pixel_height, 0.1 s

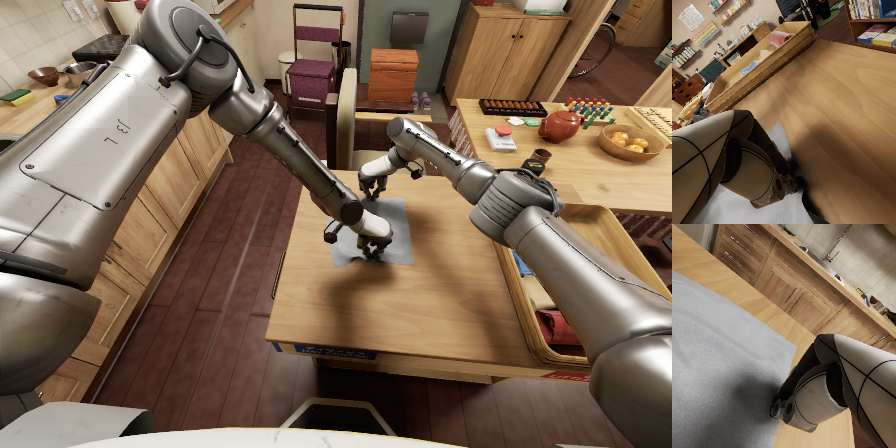R 106 622 617, -2 100 0, -100 -2 7, 0, tips 17 40 135, 19 49 134, 7 49 67, -11 46 60. L 99 622 402, 2 100 0, -100 2 7, 0, tips 17 -41 134, 19 -54 135, 7 -48 68, -11 -47 61. Base. Camera 638, 0 78 63, 100 0 0

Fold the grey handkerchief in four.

R368197013500500500500t505540480i507468479m500500500r500500500 L372254014500500500500t505462480i507535479m500500500r500500500 B500500500
